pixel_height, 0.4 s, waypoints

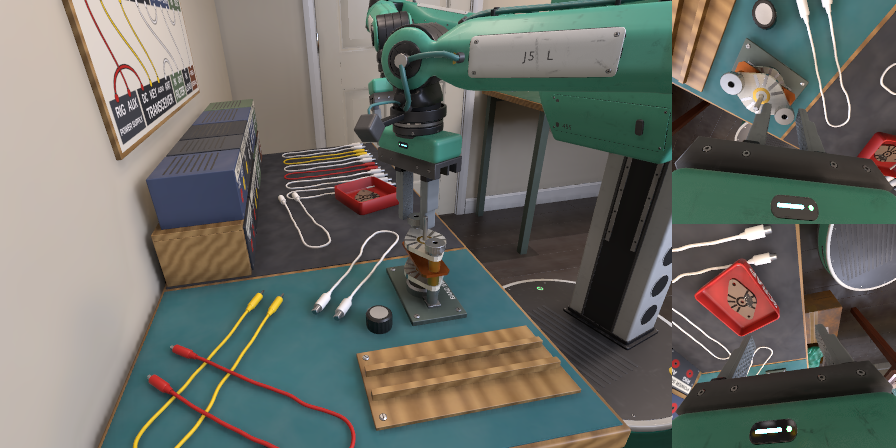R 123 221 819, 5 96 -26, 99 -1 15, 80. L 97 248 496, 1 100 -1, -53 1 85, 33. Base. Camera 359, -3 46 89, 100 7 0

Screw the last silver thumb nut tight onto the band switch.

R400136138 L416213112499395501500 B500500500
